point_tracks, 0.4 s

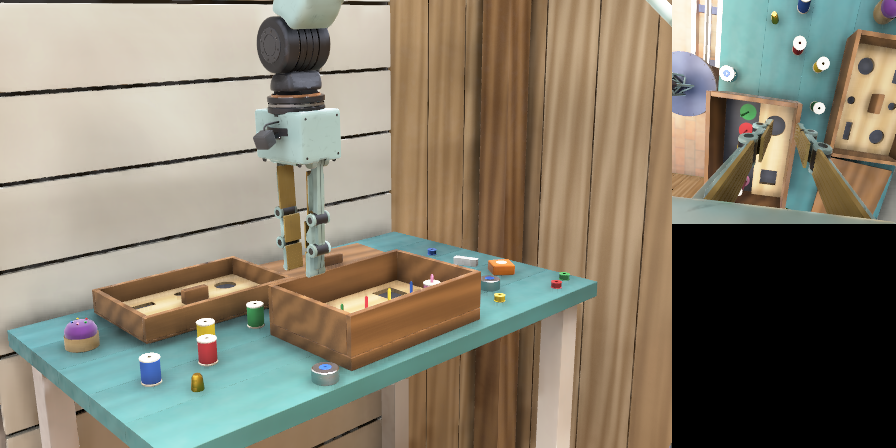R -53 54 1254, 4 97 24, -66 -16 73, 44. Base. Camera 484, -2 -97 -24
0: (299.2, 183.9, 1.225)
1: (315.4, 260.0, 1.231)
2: (290.5, 252.5, 1.278)
base: (0.000, 0.000, 0.000)

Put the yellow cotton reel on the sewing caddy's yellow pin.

0: (234.0, 198.3, 1.201)
1: (249.6, 276.1, 1.207)
2: (226.6, 267.5, 1.254)
